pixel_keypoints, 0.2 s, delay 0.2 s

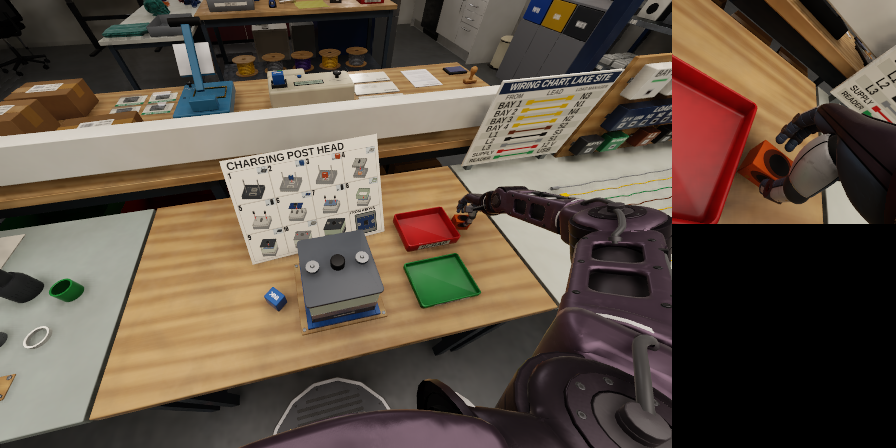R 405 -24 774, 0 62 78, 6 -78 62, 41, tips 13 13 104, 20 66 105, 5 66 106, -8 33 55, -18 33 50. Base. Head -13 52. Camera 642, 0 -62 -78

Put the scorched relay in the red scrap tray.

R641451516626501519622483509t500506500i500493500m500492500r500500500l500500499 B500500500
